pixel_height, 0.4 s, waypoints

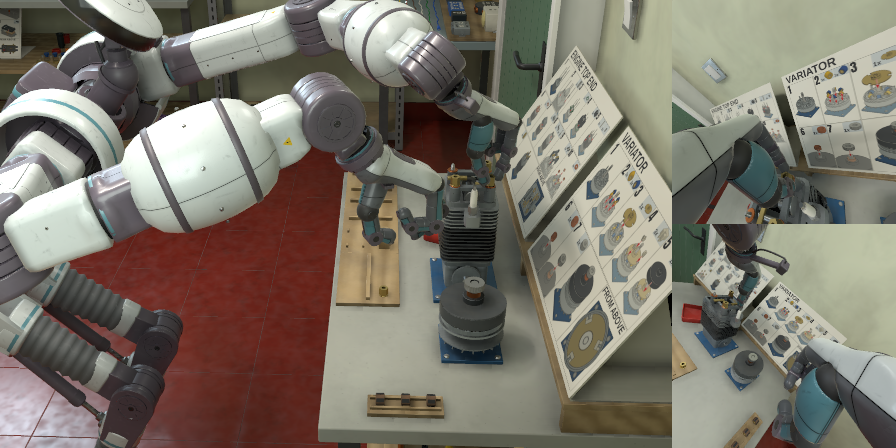R 88 609 1020, 0 100 0, 96 0 29, 9, tips 24 37 133, 26 79 135, 9 54 93. L 267 651 1326, 5 100 3, -85 5 -52, 2, tips 23 -41 153, 24 -72 155, 9 -56 86. Base. Camera 896, -1 49 87, 100 1 0

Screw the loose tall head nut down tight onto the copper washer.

R402241286500500500501t500500500i500500500m500500500 L491172244500500500498t495488498i506511497m500500500
